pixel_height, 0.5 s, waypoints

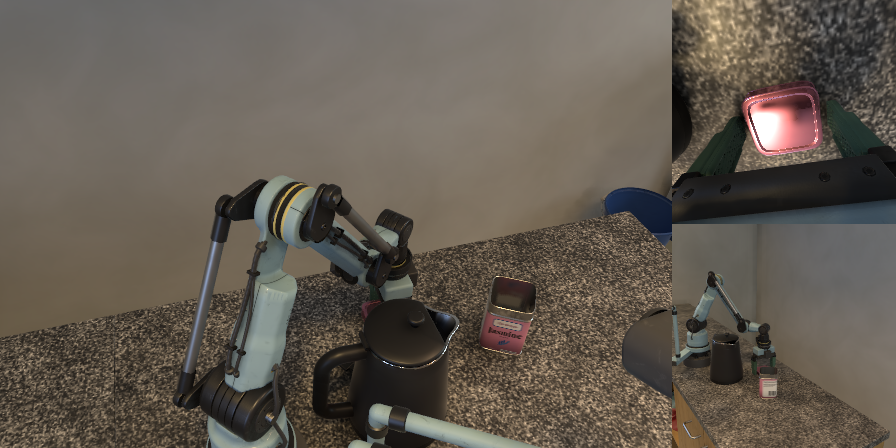R 94 846 713, 0 100 0, -26 0 97, 94. Camera 862, 0 66 75, 100 0 0

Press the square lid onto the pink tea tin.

R386312022500501500477
